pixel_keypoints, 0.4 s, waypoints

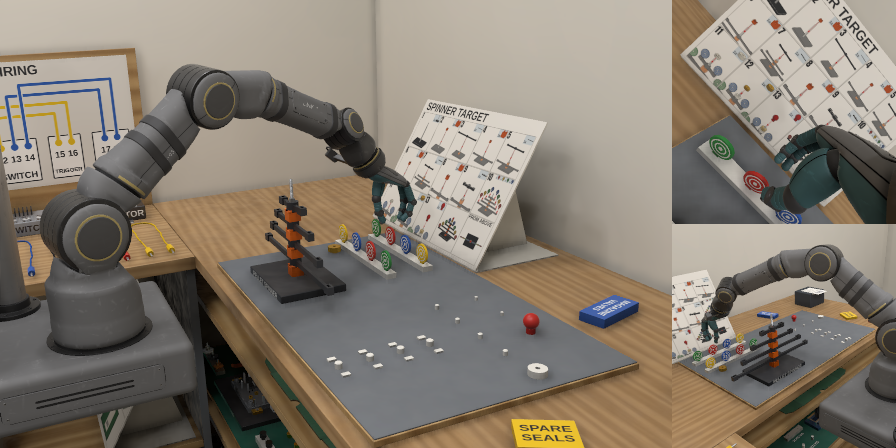R 111 -15 1435, 4 96 29, 91 -16 38, 30, tips 13 18 104, 20 60 105, 6 61 105. Base. Camera 487, -4 -96 -29

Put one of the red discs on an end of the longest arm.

R552419508545508510560505506t500508500i500492500m500492500
